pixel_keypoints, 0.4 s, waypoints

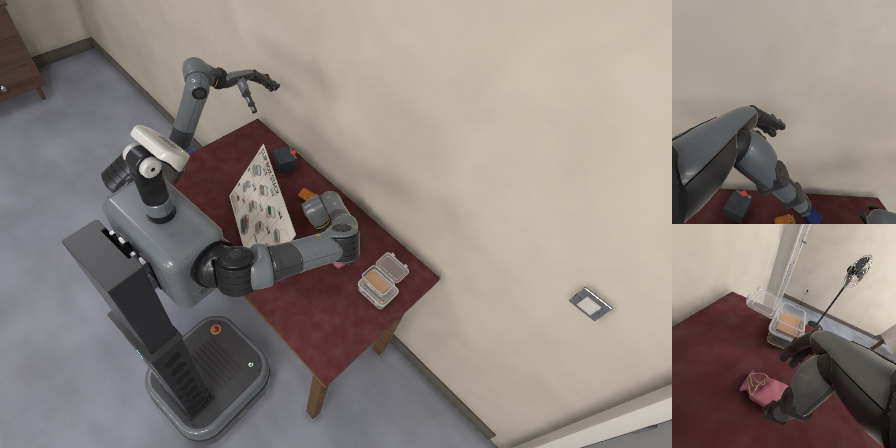R 21 101 1654, 10 46 88, 59 69 -42, 67, tips 17 5 124, 27 89 125, 6 89 125, -13 40 66. L -231 -409 1450, 66 65 38, -51 76 -40, 96, tips 17 13 122, 29 -106 123, 6 -107 125, -18 -107 121. Base. Camera 1476, 10 -57 -81

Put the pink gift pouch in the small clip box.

R502530529497536529512564526t500500500i500500501m500500500r500500500 L401267500i500500500m500500500 B500500500
